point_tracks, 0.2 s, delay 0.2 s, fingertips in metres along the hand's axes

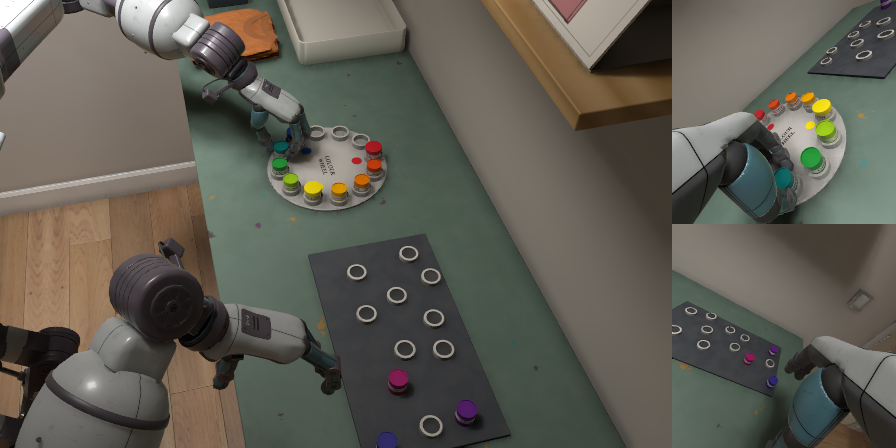R -84 206 971, 0 67 74, 100 -4 4, 119, tips 21 -14 152, 30 130 154, 6 130 155. L -120 -169 1556, 0 67 74, -99 -9 8, 23, tips 21 -36 153, 34 -80 154, 9 -80 154. Base. Camera 1088, 0 -67 -74
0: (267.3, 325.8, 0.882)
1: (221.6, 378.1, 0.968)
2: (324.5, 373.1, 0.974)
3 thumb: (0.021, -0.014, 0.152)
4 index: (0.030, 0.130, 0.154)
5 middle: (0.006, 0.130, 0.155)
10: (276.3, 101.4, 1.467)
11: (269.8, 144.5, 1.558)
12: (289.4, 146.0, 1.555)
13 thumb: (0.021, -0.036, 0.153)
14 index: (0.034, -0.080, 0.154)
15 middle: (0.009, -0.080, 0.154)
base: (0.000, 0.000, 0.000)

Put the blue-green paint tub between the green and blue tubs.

0: (267.2, 325.8, 0.882)
1: (221.6, 378.1, 0.968)
2: (324.5, 373.1, 0.974)
10: (276.2, 101.9, 1.468)
11: (269.0, 145.0, 1.559)
12: (289.9, 146.7, 1.556)
13 thumb: (0.021, -0.035, 0.153)
14 index: (0.034, -0.081, 0.154)
15 middle: (0.009, -0.081, 0.154)
